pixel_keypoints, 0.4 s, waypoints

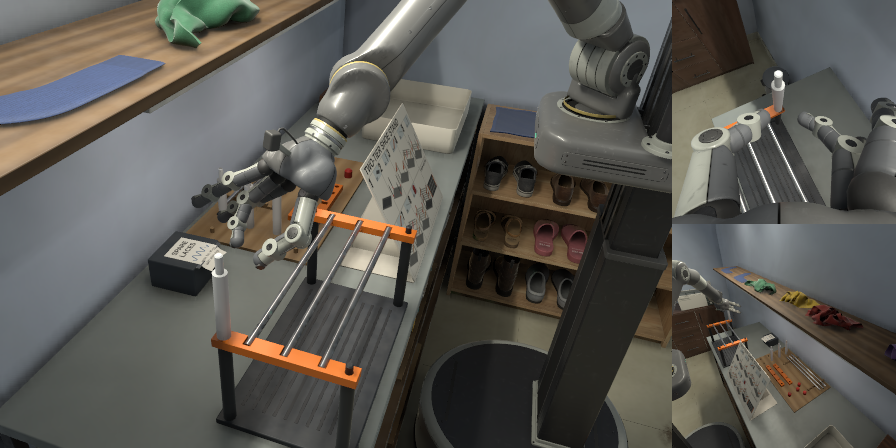R -123 29 839, -56 83 -1, -67 -45 59, 37, tips 0 -31 175, 30 115 165, 0 29 178, -30 113 166. Base. Camera 820, 5 -84 -54

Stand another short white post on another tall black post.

R483384637452482640432459641t500499501i500510492m500500500r500512490 B500500500
